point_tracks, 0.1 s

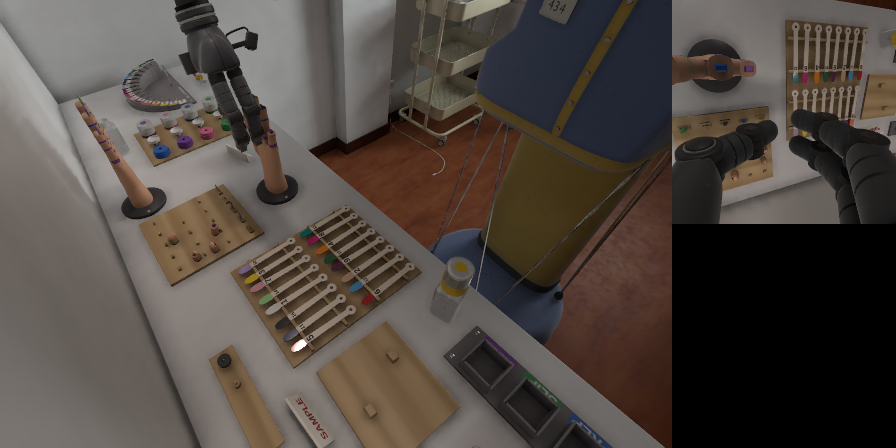R -168 -163 637, 25 82 51, 49 35 -80, 12, tips 0 -18 177, 15 16 178, -15 16 178. Base. Camera 1365, -5 -66 -75
0: (215.9, 65.9, 0.575)
1: (241.5, 133.4, 0.649)
2: (246.2, 135.8, 0.624)
3: (0.000, -0.018, 0.177)
4: (0.015, 0.016, 0.178)
5: (-0.015, 0.016, 0.178)
base: (0.000, 0.000, 0.000)

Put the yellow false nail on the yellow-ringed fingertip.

0: (213.8, 84.5, 0.586)
1: (238.1, 149.0, 0.660)
2: (245.1, 151.1, 0.637)
5: (-0.015, 0.017, 0.178)
